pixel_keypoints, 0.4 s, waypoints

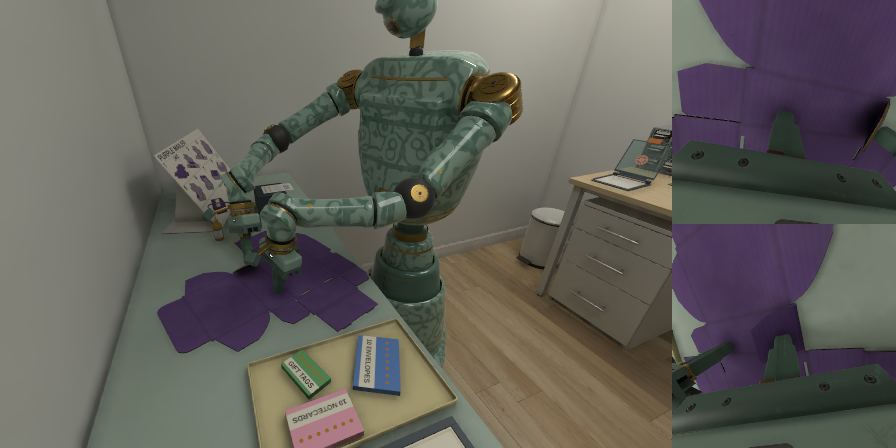R -238 94 858, 11 99 9, -61 0 79, 0. L -143 156 781, -13 85 50, -65 -46 60, 0. Base. Camera 1314, -1 -89 -46

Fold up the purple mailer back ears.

R409496497417563496413561503 L444535505439591503444598503 B500500500
